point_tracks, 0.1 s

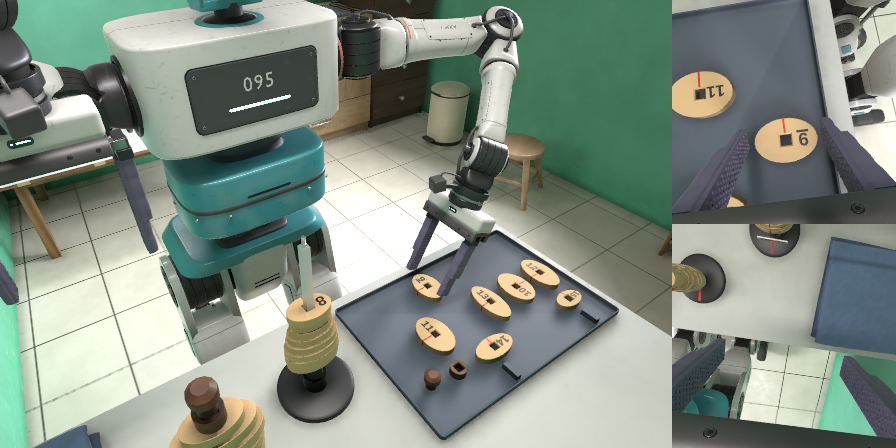R -271 41 478, 2 80 60, -84 34 -42, 128. L 185 105 895, -32 87 38, -54 -50 68, 79. Base. Camera 672, -2 -80 -60
0: (33.3, 163.2, 0.406)
1: (151.6, 237.0, 0.509)
2: (1.8, 289.8, 0.447)
10: (452.5, 223.5, 0.849)
11: (411.0, 261.6, 0.928)
12: (444.8, 290.2, 0.861)
base: (0.000, 0.000, 0.000)

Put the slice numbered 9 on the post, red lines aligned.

0: (33.1, 163.5, 0.406)
1: (151.4, 237.2, 0.509)
2: (1.6, 290.0, 0.447)
10: (452.2, 224.7, 0.851)
11: (410.9, 262.7, 0.930)
12: (444.6, 291.3, 0.863)
